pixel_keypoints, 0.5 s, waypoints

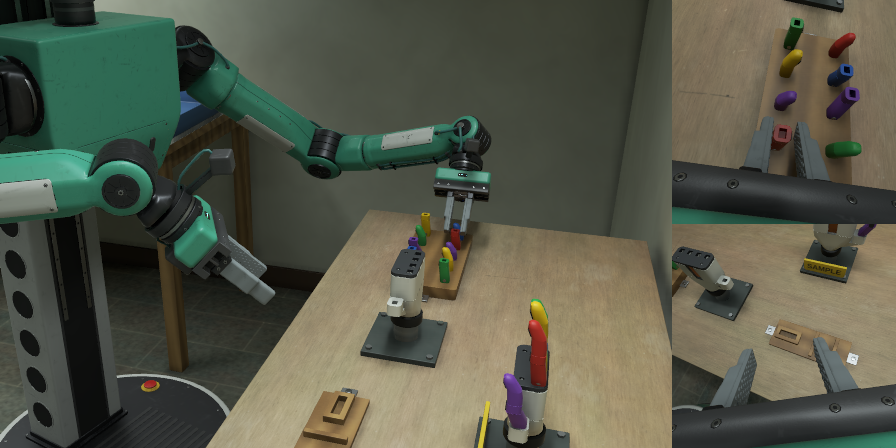R -96 70 915, 68 59 43, 23 38 -89, 58. L 240 7 1475, -21 91 -35, -96 -12 26, 22. Base. Camera 1431, 1 -92 -39

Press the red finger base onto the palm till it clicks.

R349497500 L627414496613492494623494498 B500500500
